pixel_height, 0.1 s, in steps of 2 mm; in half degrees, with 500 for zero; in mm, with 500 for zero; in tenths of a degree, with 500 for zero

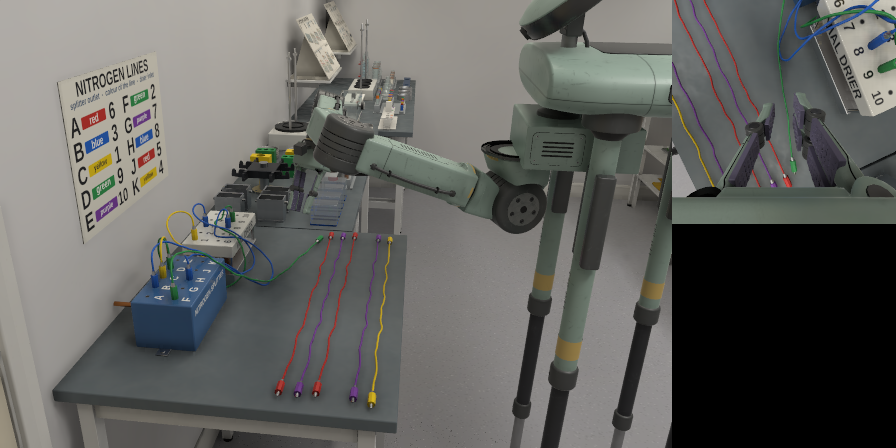R -79 531 1393, -26 90 -34, -85 -4 52, 22. Base. Camera 1443, 0 38 92, 100 -1 0

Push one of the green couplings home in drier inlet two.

R310200450517490489500 B500500500
